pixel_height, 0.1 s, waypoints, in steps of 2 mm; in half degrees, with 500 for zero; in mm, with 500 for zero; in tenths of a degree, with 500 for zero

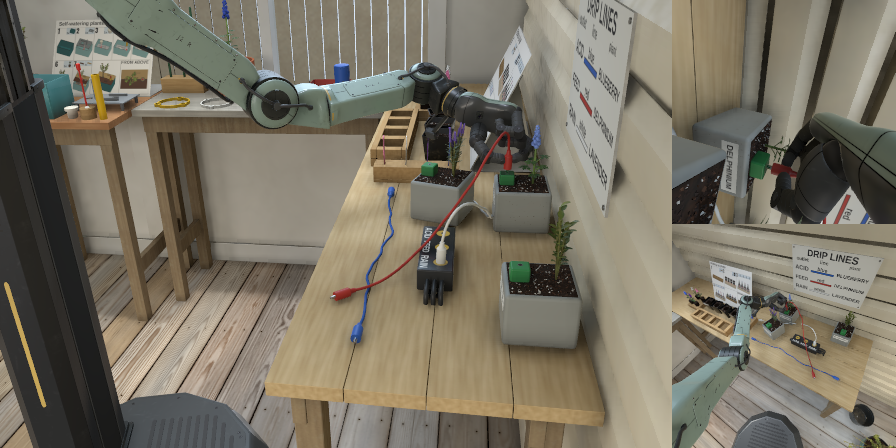R 317 442 1175, 10 47 -88, 99 -6 8, 1, tips 22 41 128, 24 69 131, 8 54 76, -14 51 67. Base. Camera 1385, -2 43 90, 100 5 0

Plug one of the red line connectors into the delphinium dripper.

R509164468500492500499t502512494i503488494m500500500r500499500 B500500500
